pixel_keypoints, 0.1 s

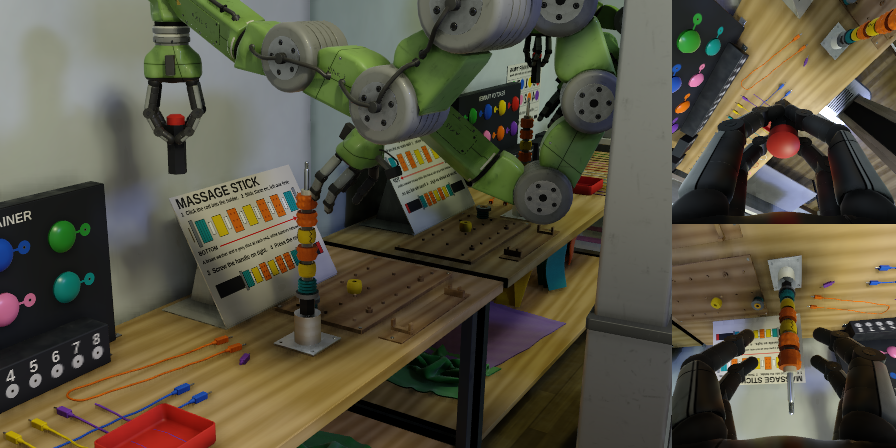R 3 -52 1533, -40 73 55, -63 22 -74, 65, tips 18 -40 147, 18 41 147, -18 40 147, -18 -40 146. L -267 -150 1364, 0 96 28, 100 -2 8, 0, tips 18 7 146, 18 -7 146, -18 -9 145, -18 6 145. Base. Camera 1414, 0 -96 -28

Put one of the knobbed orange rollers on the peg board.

R518378502501442503475454505t500500500i500500500m500500500r500500500 L337257500t499491496i502515492m502513493r502486493 B500500500
